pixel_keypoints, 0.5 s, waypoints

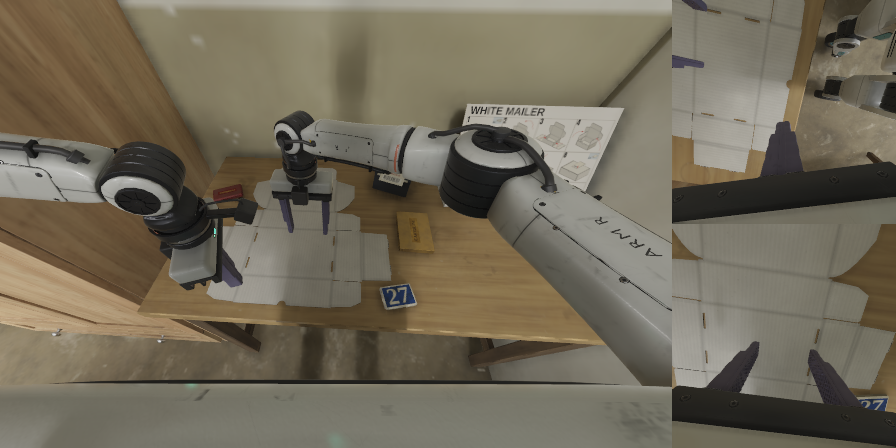R -73 10 594, -1 67 74, 100 5 -4, 80. L -201 110 444, 0 61 79, 28 76 -58, 0. Base. Head 0 53. Camera 559, 0 -61 -80

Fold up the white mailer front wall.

R467452499 L399580583417622566420608565 B500500500
